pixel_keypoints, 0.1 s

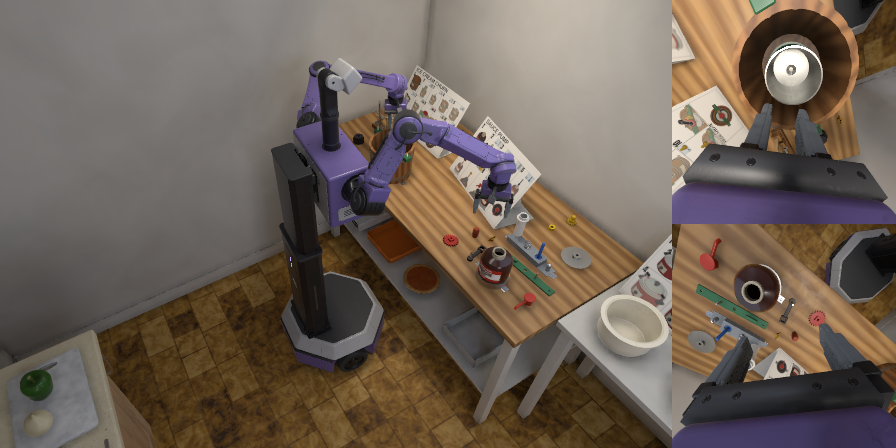R 548 -46 1720, 5 68 73, -96 -16 21, 94. L 266 -446 2186, 6 69 73, -99 -2 11, 34. Base. Camera 2335, -4 -69 -73

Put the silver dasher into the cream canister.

R659442500 L558317500 B538500501
